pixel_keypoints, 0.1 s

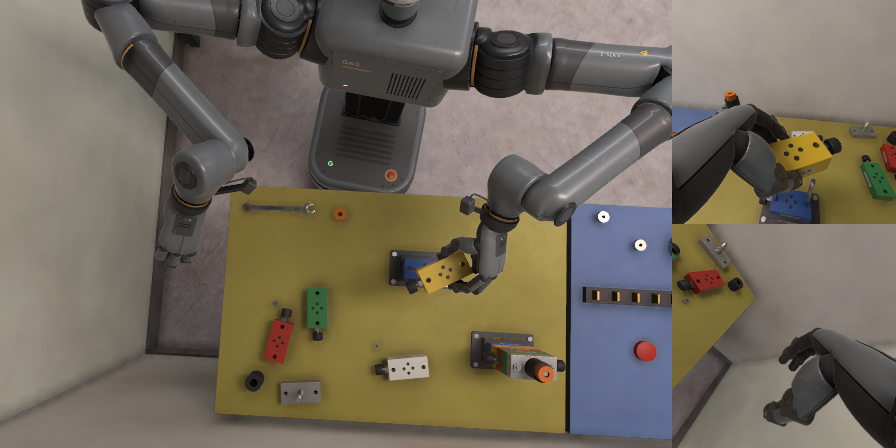R -297 18 856, -45 -1 89, -18 98 -8, 60, tips 17 9 124, 27 85 125, 6 85 125, -16 85 121. L 223 88 864, -52 30 80, -40 -91 8, 42, tips 19 -17 124, 26 -77 125, 6 -76 124, -14 -43 56. Base. Camera 1126, 0 -9 -100

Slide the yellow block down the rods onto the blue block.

R356515500350484500342540500t500500500i500500500m500500500r500500500 L663554508608550507615585509t505461487i498521495m500519493r500500500 B500500500
